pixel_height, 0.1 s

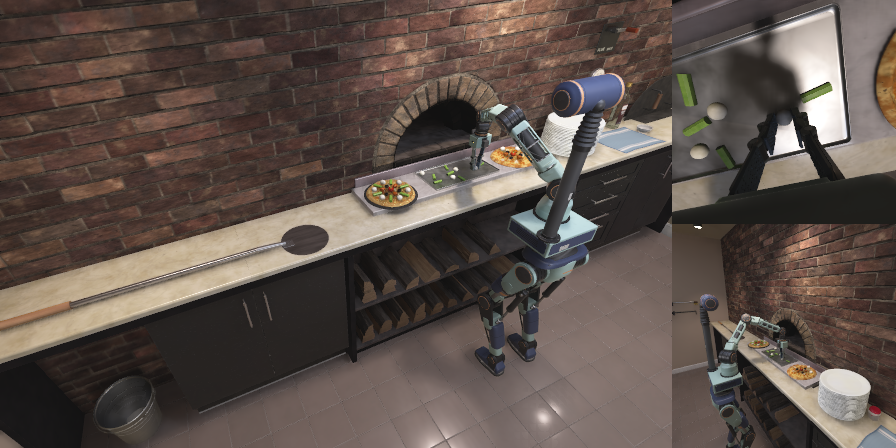R 719 1001 1823, 1 100 0, 92 -1 39, 27. Base. Camera 1030, -3 60 80, 100 5 0

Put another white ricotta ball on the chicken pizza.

R475165030500500500498 B500500500
